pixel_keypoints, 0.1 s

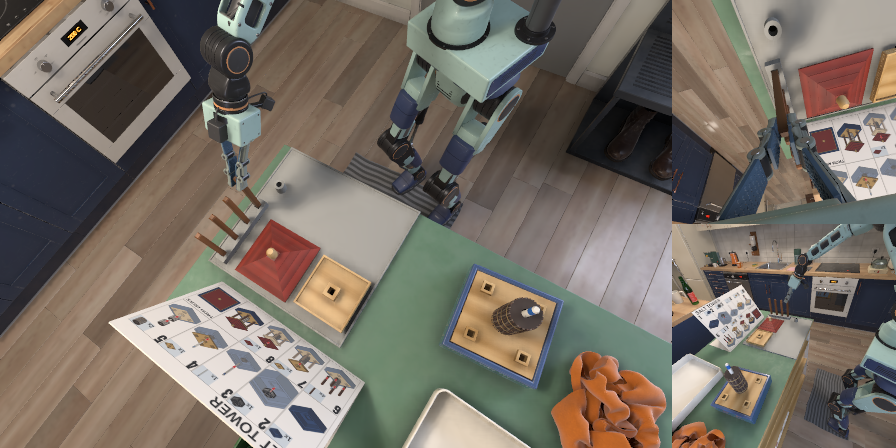R -221 -100 829, -13 68 72, 84 47 -29, 12. Base. Camera 879, -13 -36 -93

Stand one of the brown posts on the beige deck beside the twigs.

R393350440394420445402427448
